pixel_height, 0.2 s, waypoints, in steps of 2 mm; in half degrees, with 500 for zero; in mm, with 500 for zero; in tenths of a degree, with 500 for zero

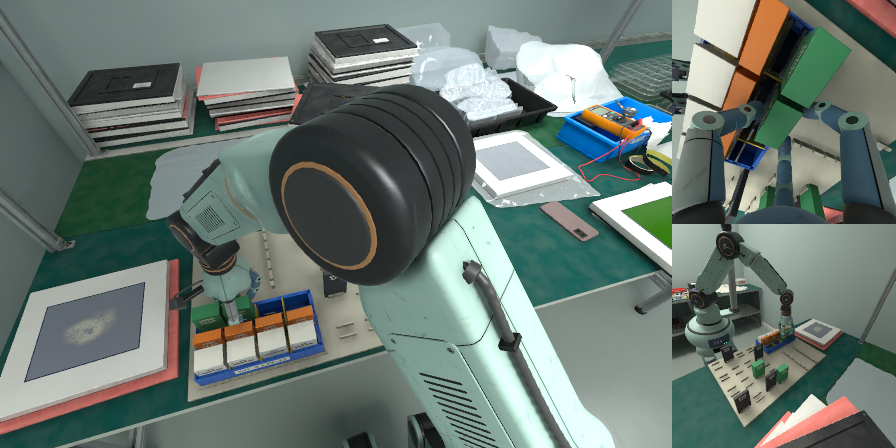R -209 598 296, -3 100 -3, -25 2 97, 46, tips 0 -34 147, 26 15 146, -25 15 146. Base. Camera 1437, 0 75 66, 100 0 0

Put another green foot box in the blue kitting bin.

R237302420500500500507t500499500i504503501m495502501 B500500500
